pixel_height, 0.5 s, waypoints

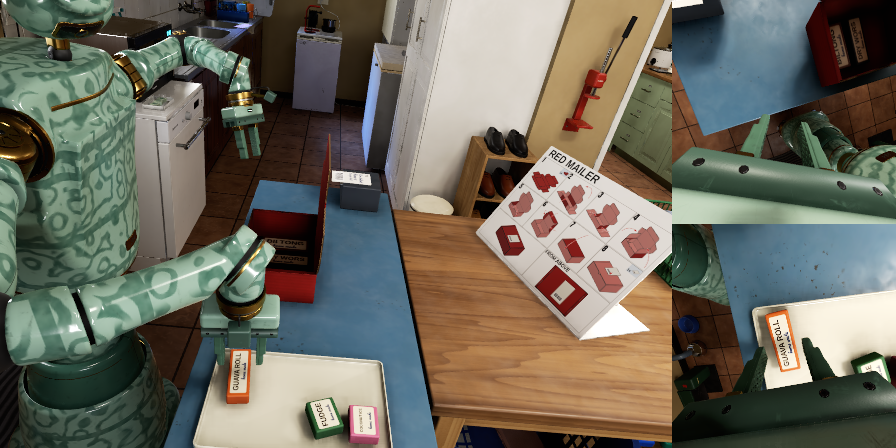R -88 569 537, -2 99 13, 99 0 11, 49. L -172 470 1146, 25 94 -25, -50 -10 -86, 40. Base. Camera 628, 6 50 87, 99 -12 0

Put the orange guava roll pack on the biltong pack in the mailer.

R240371023500498500500 L249152158 B500500500
